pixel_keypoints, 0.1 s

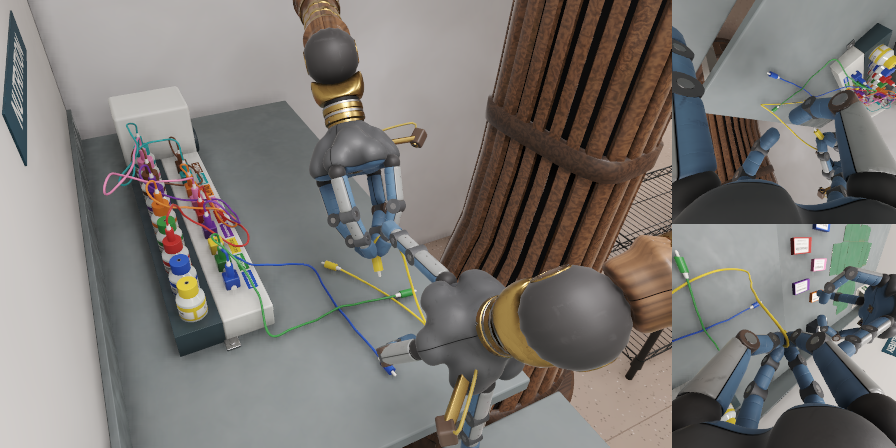R 54 31 748, 21 98 -2, -50 9 -86, 0, tips 0 -11 179, 11 0 179, 0 9 179, -9 0 178. L 114 147 670, -26 26 93, -91 26 -33, 26, tips 0 23 162, 143 0 160, 0 -23 163, -146 0 158. Base. Camera 1562, 1 -78 -63

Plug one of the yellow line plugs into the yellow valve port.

R518411503538528501533531506t500519488i471500479m501471479r527500481 L631655503569674502602655504t500500500i503500497m500500500r500500500 B500500500
